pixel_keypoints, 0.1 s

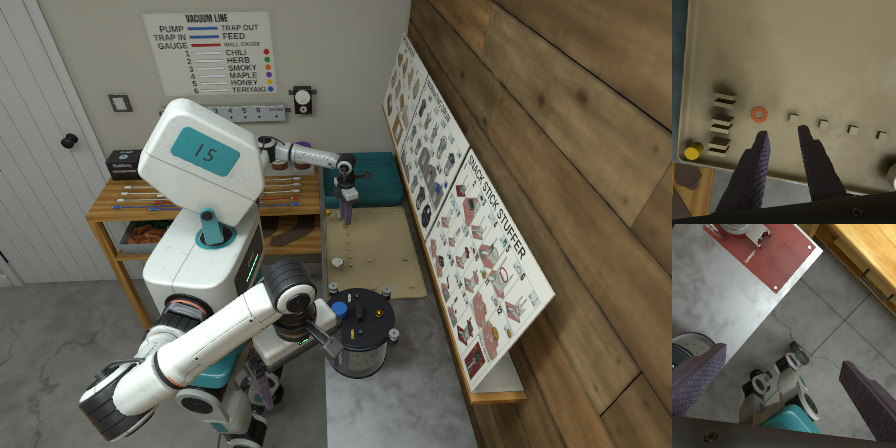R -62 281 746, 1 75 66, -81 39 -44, 128. L 38 -21 1648, 1 76 65, 39 60 -70, 33. Base. Camera 1997, -1 -75 -66

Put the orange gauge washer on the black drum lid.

R460674500 L509453519511493519506482518 B500500500
